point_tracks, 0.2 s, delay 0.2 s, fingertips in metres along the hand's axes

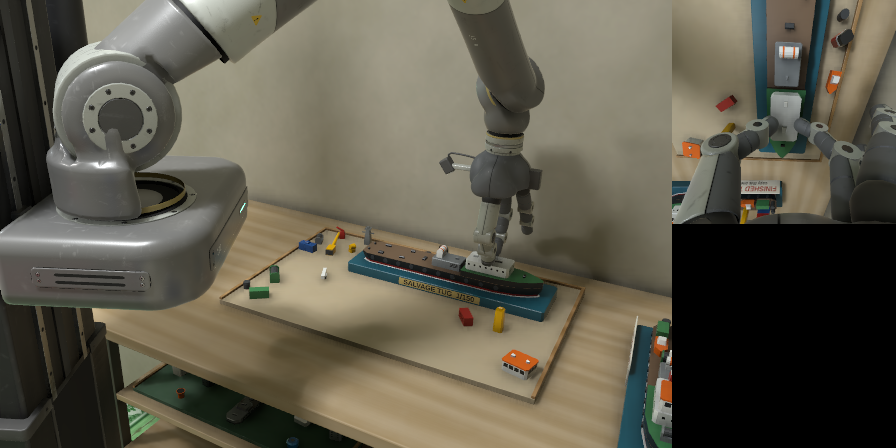R 268 43 1126, -1 92 39, 50 -33 80, 20, tips 0 -19 175, 30 114 165, 0 24 178, -30 114 166. Base. Camera 567, 1 -92 -39
0: (498.6, 181.6, 1.079)
1: (487.5, 252.1, 1.110)
2: (494.6, 243.7, 1.142)
3 thumb: (0.000, -0.019, 0.175)
4 index: (0.030, 0.114, 0.165)
5 middle: (0.000, 0.024, 0.178)
6 ring: (-0.030, 0.114, 0.166)
base: (0.000, 0.000, 0.000)

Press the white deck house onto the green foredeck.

0: (502.3, 174.7, 1.055)
1: (490.3, 247.6, 1.083)
2: (499.0, 238.1, 1.120)
3 thumb: (0.000, -0.027, 0.176)
4 index: (0.030, 0.125, 0.157)
5 middle: (0.000, 0.023, 0.178)
6 ring: (-0.030, 0.125, 0.157)
